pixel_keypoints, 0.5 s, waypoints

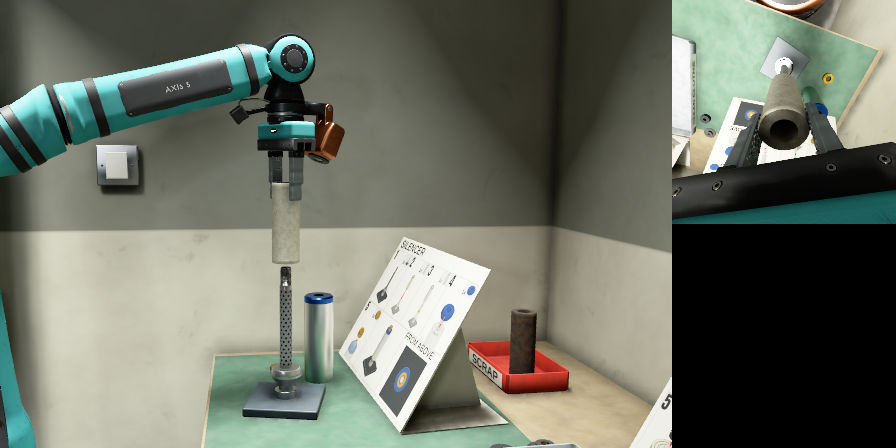R -88 -54 1095, -1 99 11, -63 -9 77, 48. Camera 1268, 1 -99 -11

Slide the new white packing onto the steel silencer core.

R450466514459571518440564510
